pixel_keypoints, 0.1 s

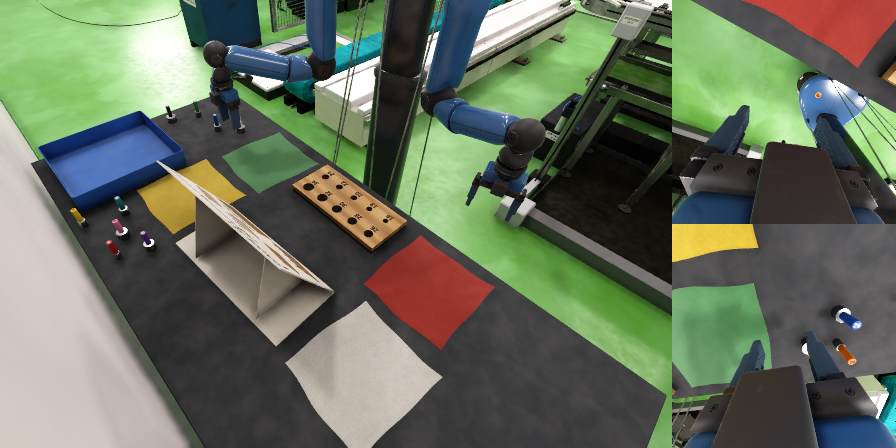R -363 -355 1226, -3 67 75, -70 -55 46, 60. L 406 -44 943, -3 66 75, -86 -41 32, 94. Base. Camera 786, 3 -66 -75

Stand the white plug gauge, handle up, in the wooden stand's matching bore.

R390290516401345516392332515 L669422500 B500500500
